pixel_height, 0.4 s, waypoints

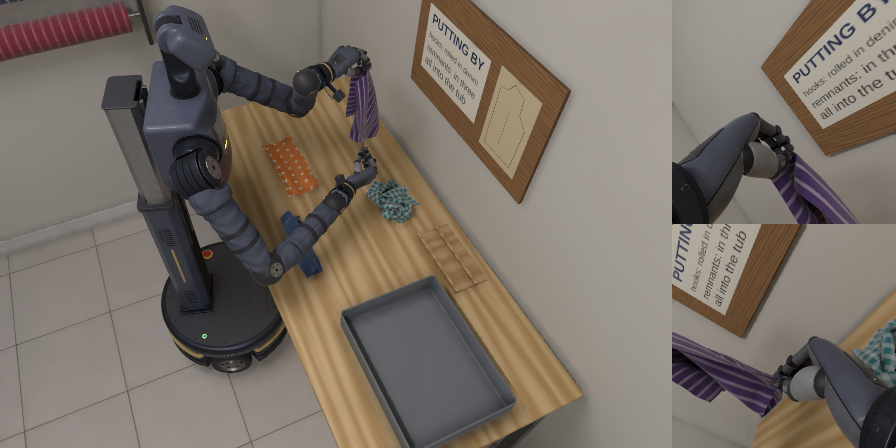R 106 1244 1256, -3 -12 99, 100 0 3, 0, tips 13 42 124, 22 52 126, 2 48 125, -13 47 122, -27 49 109. L 95 983 1344, 55 66 51, -48 75 -45, 0, tips 15 -46 122, 23 -57 125, 4 -54 124, -12 -51 122, -27 -53 109. Base. Camera 1414, 1 79 61, 100 -1 0

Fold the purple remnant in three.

R363151176496501497500t507535481i497477490m503491495l500500500 L363066433500501500500t504475485i496519492m500506497r500500500l500499500 B500500500
